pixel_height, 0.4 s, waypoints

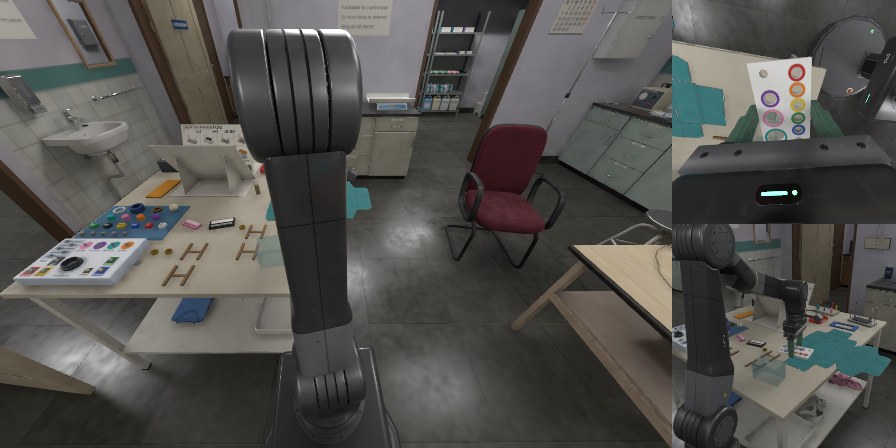R -41 443 553, 0 100 0, 25 0 -97, 68. Base. Head -4 40. Camera 674, 0 64 76, 100 0 0

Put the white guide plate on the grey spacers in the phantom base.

R322217231500500500490 B506437582 E501500
